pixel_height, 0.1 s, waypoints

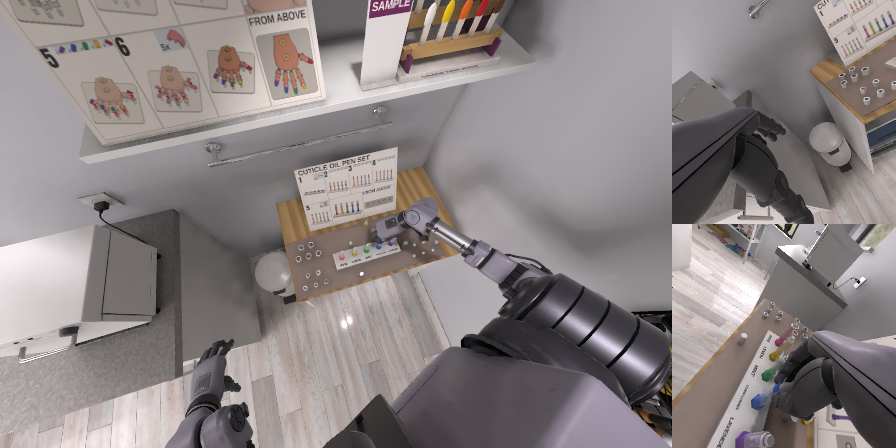R 188 841 296, 1 100 -1, -99 1 -17, 10, tips 15 33 124, 21 58 125, 5 59 125, -12 41 57, -27 38 53. L -290 731 -113, 0 100 0, 41 0 -91, 96, tips 15 12 123, 26 -105 124, 5 -106 125, -16 -106 122, -40 -102 103. Base. Camera 960, 0 92 40, 100 0 0

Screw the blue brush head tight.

R382239119501535501490t502515495i499492497m500493497r500500499l500500500 L231365230499499500500t500500500 B500501500
